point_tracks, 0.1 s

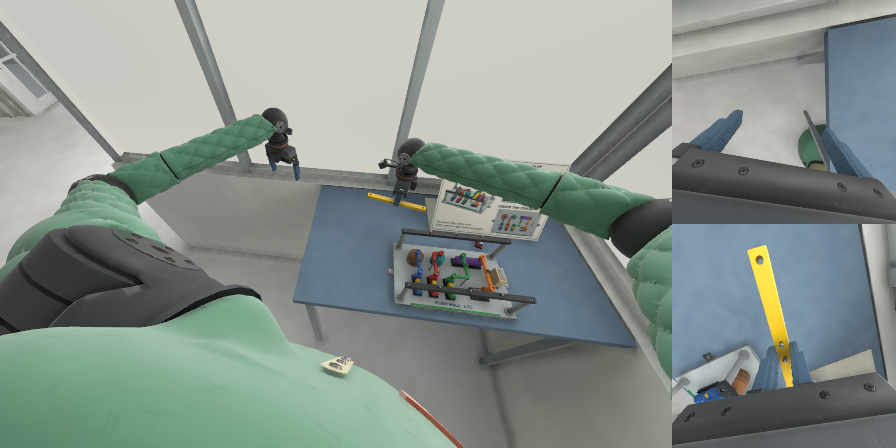R 232 -88 847, 0 61 79, 34 -74 57, 17. L -205 -210 911, 0 62 78, 86 39 -31, 110. Base. Camera 753, 0 -62 -78
0: (404.1, 174.8, 0.752)
1: (395.5, 203.0, 0.836)
2: (397.3, 196.3, 0.857)
10: (278.8, 145.0, 0.817)
11: (297.6, 176.6, 0.890)
12: (272.2, 166.4, 0.931)
base: (0.000, 0.000, 0.000)

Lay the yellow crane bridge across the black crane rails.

0: (419.4, 175.2, 0.709)
1: (408.1, 204.1, 0.796)
2: (410.6, 199.1, 0.811)
10: (279.0, 144.9, 0.816)
11: (297.7, 176.6, 0.890)
12: (272.3, 166.3, 0.931)
